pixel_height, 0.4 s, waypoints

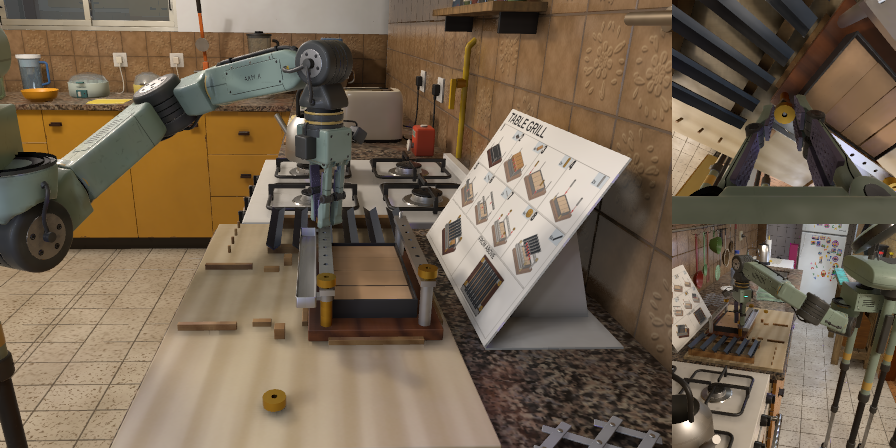R -18 298 887, 0 100 0, 62 0 -78, 24. Base. Camera 401, 0 34 94, 100 -1 0

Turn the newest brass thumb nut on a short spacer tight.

R322212103500501500491 B500501500
